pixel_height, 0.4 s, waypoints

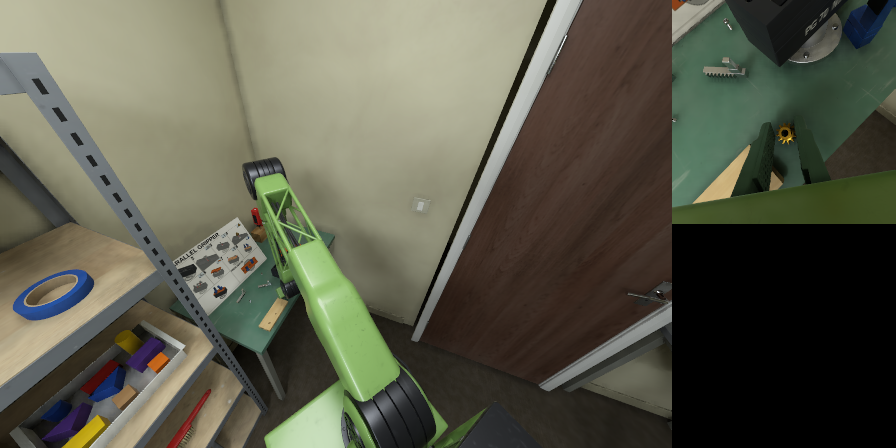R -263 987 707, -33 82 47, 81 0 58, 26. Base. Camera 1002, 0 61 79, 100 0 0

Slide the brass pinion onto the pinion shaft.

R284290015500499500483 B500500500
